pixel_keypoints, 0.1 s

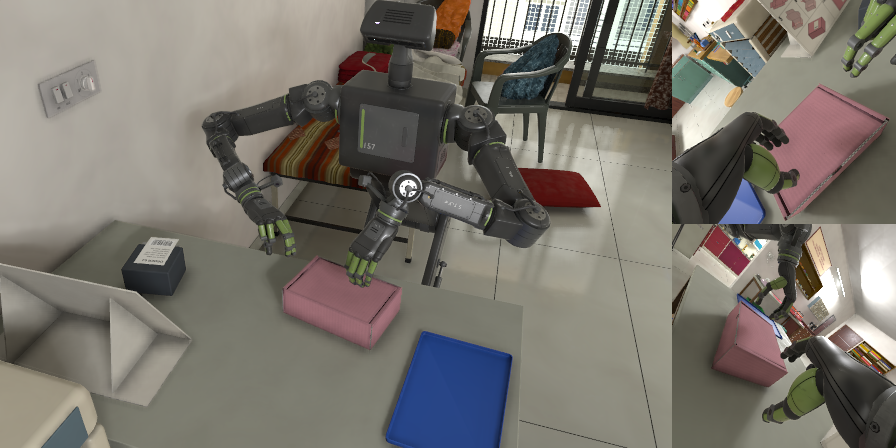R -141 65 1383, 18 98 10, 61 -3 -79, 82, tips 15 -3 125, 24 93 127, 6 96 125, -10 41 66, -22 39 59. L 63 108 1289, -2 78 62, 70 -43 57, 43, tips 15 -18 124, 21 -75 125, 4 -78 125, -12 -79 122, -27 -79 109. Base. Camera 1703, 3 -84 -55

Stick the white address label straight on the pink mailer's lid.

R424452523424522516437522519t500508500i500495499m500495500r500500500l500500500 L534519464537574461523587470t500491500i500512500m500511500r500512500l500512500 B500500500
